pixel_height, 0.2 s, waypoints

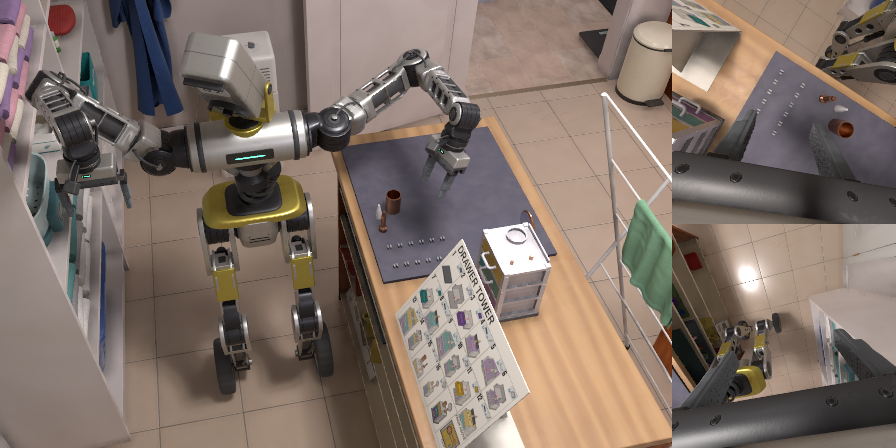R -509 1090 1083, 0 100 0, -98 0 -20, 110. L 240 1288 1348, -29 94 -17, -50 0 87, 62. Base. Camera 1547, -1 73 69, 100 1 0

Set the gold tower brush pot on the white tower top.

R099205457 L411183237496506510500 B499500500
